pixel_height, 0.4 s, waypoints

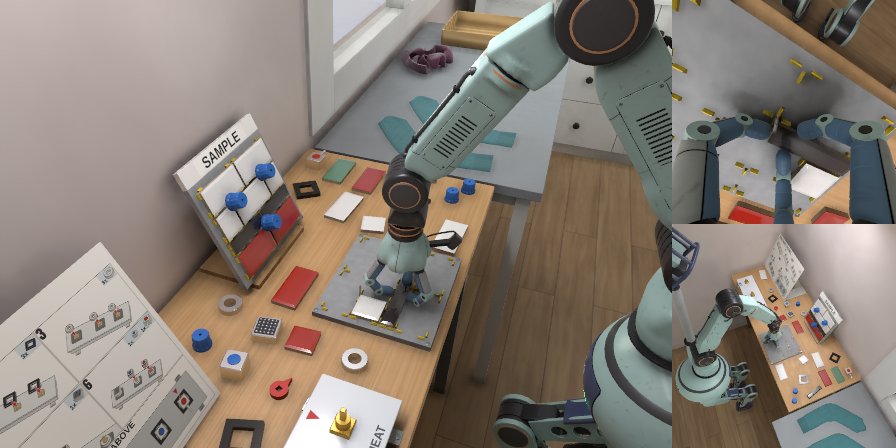R 119 718 728, 3 100 3, -40 4 -92, 32, tips 0 -24 131, 21 13 132, -21 11 132. Base. Camera 732, 0 61 79, 100 1 0

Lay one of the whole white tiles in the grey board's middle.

R401291016500500500506t500496500i503501500m498502501 B500500500
